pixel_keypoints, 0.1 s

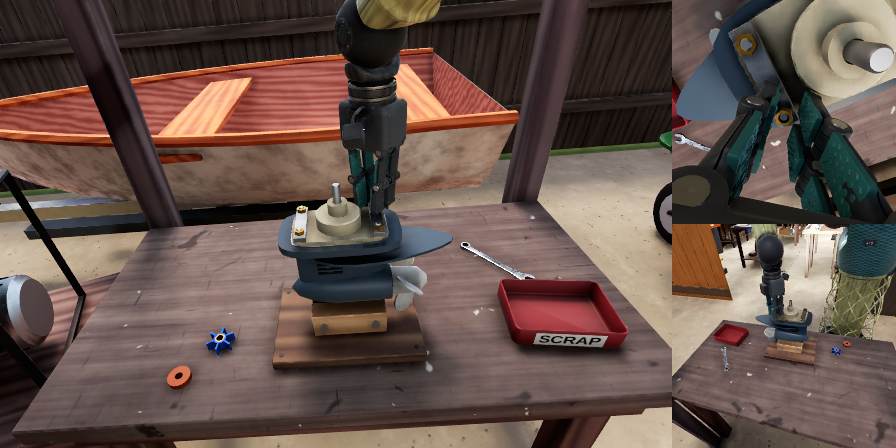R 59 -46 583, 8 82 57, -75 -33 57, 18. Base. Camera 553, -7 -82 -56

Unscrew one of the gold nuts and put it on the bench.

R535342498546461496528448500 B500500500
